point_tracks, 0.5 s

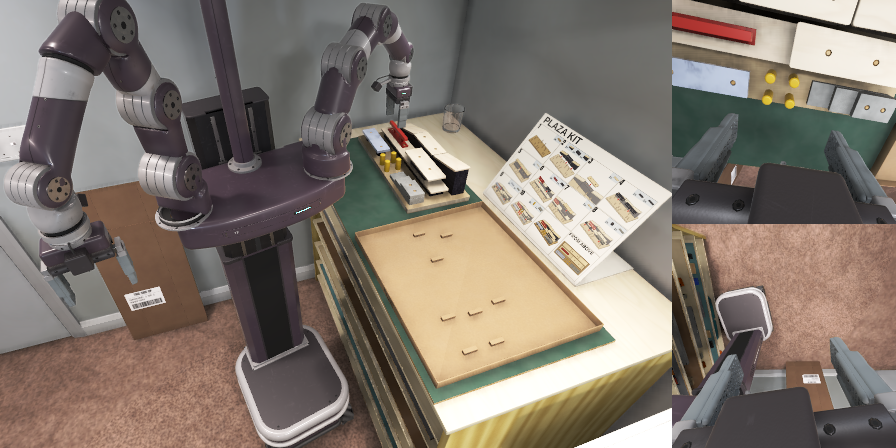R -426 112 742, 2 75 66, -88 33 -34, 94. L 211 -376 1443, 2 75 66, 28 63 -73, 94. Base. Camera 919, -2 -75 -66
0: (70.8, 236.5, 0.662)
1: (133.5, 272.9, 0.761)
2: (65.9, 296.8, 0.722)
10: (397.5, 83.4, 1.364)
11: (401.2, 123.9, 1.401)
12: (388.7, 109.8, 1.484)
base: (0.000, 0.000, 0.000)

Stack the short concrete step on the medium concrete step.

0: (71.0, 236.9, 0.662)
1: (133.6, 273.2, 0.761)
2: (65.9, 297.1, 0.722)
10: (397.1, 81.8, 1.365)
11: (400.8, 122.3, 1.404)
12: (388.3, 108.0, 1.486)
